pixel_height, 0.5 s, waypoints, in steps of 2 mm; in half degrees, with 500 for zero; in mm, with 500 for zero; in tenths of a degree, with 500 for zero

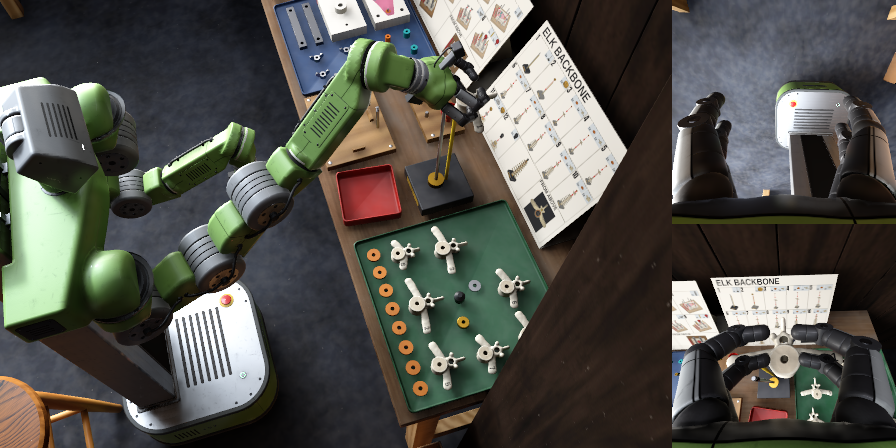R 194 973 783, 77 60 22, 28 0 -96, 20, tips 18 -21 129, 18 15 128, -18 24 131, -18 -23 130. L -315 1481 877, 0 100 0, 28 0 -96, 126, tips 18 74 147, 18 -74 147, -18 -74 147, -18 74 147. Base. Camera 2196, -6 88 47, 100 7 0

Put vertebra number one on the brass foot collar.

R456082601500500500501t500500500i500500500m500493497r500507497 L256196358 B500500500
